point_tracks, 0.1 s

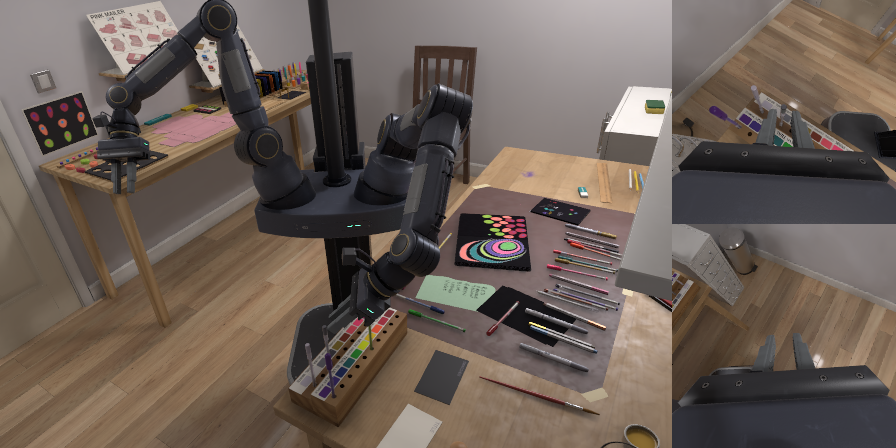R -518 -87 1164, 5 99 -11, -99 6 9, 24. L -1 193 945, -63 63 45, 9 -52 85, 20. Base. Camera 820, -10 -85 -51
0: (123.0, 139.7, 1.177)
1: (131.6, 187.0, 1.162)
2: (114.5, 188.2, 1.166)
10: (375.0, 285.7, 0.891)
11: (335.5, 313.6, 0.962)
12: (333.7, 327.6, 0.928)
base: (0.000, 0.000, 0.000)

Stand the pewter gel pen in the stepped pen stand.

0: (123.1, 139.7, 1.177)
1: (131.7, 186.9, 1.162)
2: (114.6, 188.1, 1.166)
10: (390.7, 264.9, 0.871)
11: (350.1, 295.3, 0.943)
12: (348.5, 308.8, 0.909)
